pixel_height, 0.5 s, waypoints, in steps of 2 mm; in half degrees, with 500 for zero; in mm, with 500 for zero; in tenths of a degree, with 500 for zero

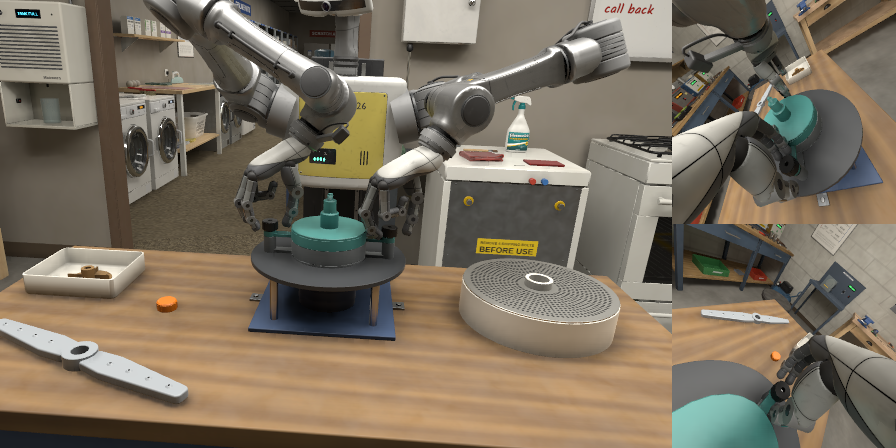R -105 271 839, 0 100 1, -97 1 -24, 38, tips 14 23 134, 26 78 135, 7 78 135, -11 43 71. L 106 272 823, 2 100 1, 97 -2 25, 38, tips 14 -23 134, 26 -78 136, 7 -78 135, -11 -43 71. Base. Camera 1245, 1 31 95, 100 -4 0

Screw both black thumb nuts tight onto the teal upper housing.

R270219487499400500501t500499501i500500500m500500500r500500500 L390226487499400501499t500500500i500500500m500500500r500500499 B500500500
